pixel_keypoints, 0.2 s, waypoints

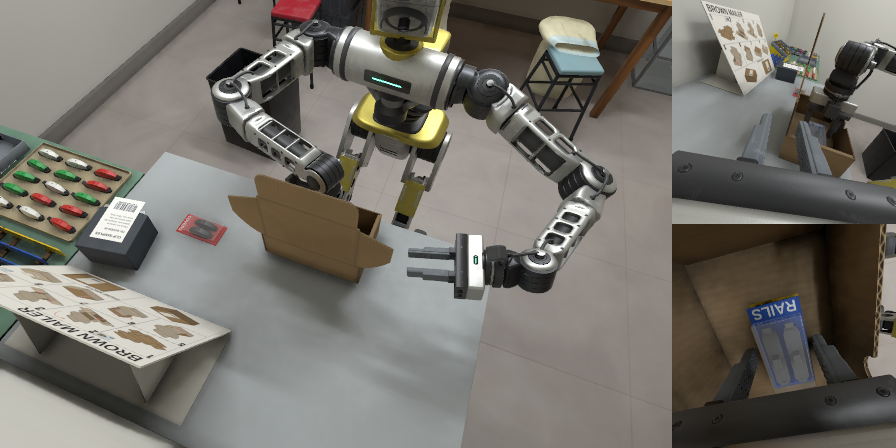R -28 19 949, -2 56 83, 35 -77 53, 65. L 145 72 742, -97 -5 24, 17 -82 55, 30. Base. Camera 1630, 2 -56 -83

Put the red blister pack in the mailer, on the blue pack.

R487464500481531499494490500 L644564501577540500576575500 B500500500
